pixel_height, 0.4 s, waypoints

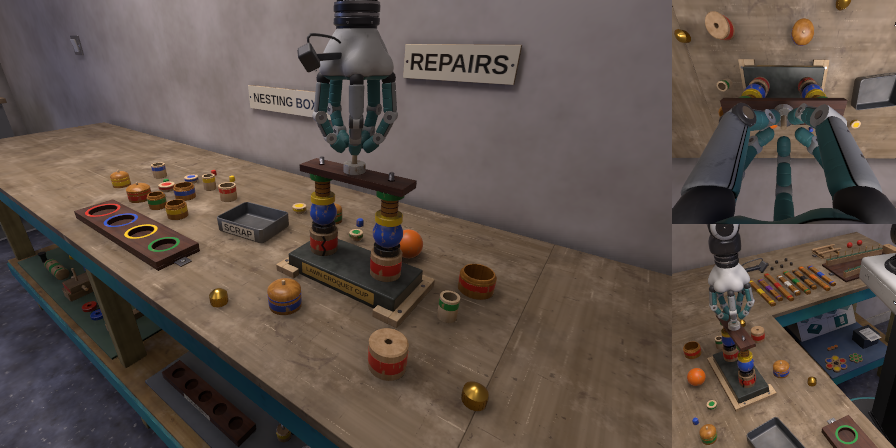R 27 140 546, 0 100 0, 2 0 100, 27, tips 0 -21 147, 20 -7 147, 13 18 146, -12 17 147, -20 -6 147. Base. Camera 387, 0 45 89, 100 1 0

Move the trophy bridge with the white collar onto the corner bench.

R353150233500500500484t500508500i492503499m496494500r506492499l509503499 B499500500
